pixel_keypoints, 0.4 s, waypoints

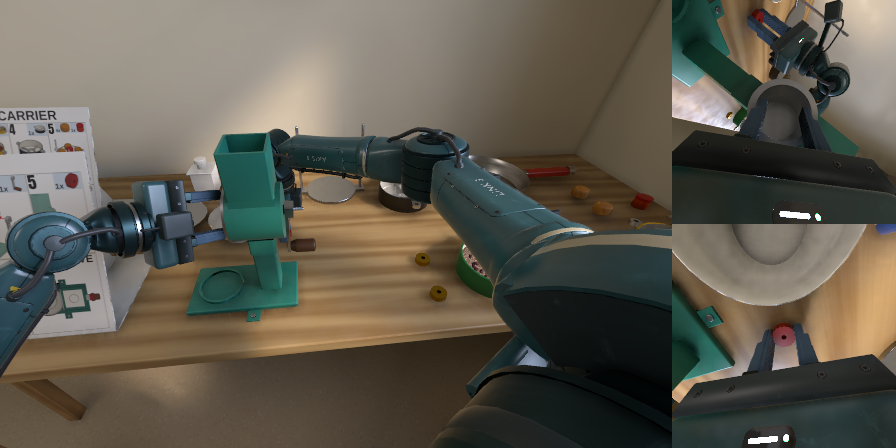R -119 18 693, 0 77 63, 0 -63 77, 28. L -167 -18 466, 65 -17 74, -5 -98 -19, 45. Base. Head -36 39. Camera 466, 0 -78 -63

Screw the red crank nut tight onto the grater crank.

R442429474447502492448494462 L309503499391449498397515500 B500500500
